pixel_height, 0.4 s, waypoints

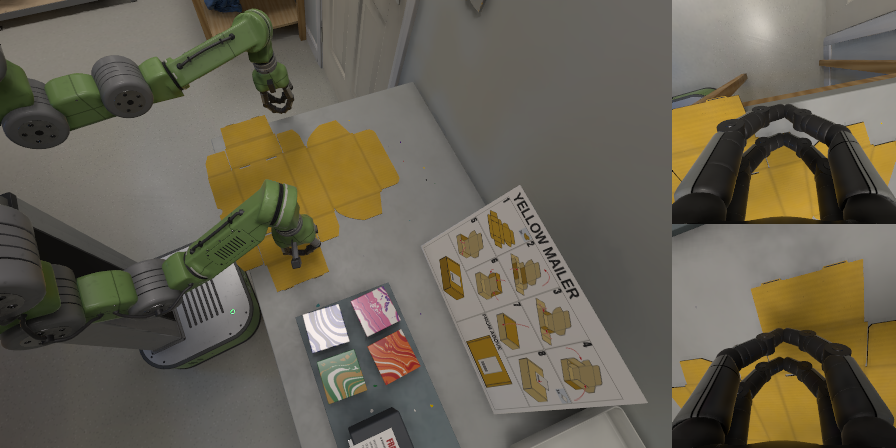R -60 821 274, 14 99 2, -97 14 -18, 0, tips 18 -4 146, 18 5 145, -18 4 145, -18 -5 146. L -141 822 709, 14 99 2, 97 -14 18, 0, tips 18 4 146, 18 -5 146, -18 -4 145, -18 5 146. Base. Camera 885, 2 93 37, 100 -3 0

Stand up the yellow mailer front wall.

R303244063500500500500t500528481i500463473m500463473r500538472 L281104062500500500500t500472481i500537471m500538471r500460470 B497554448
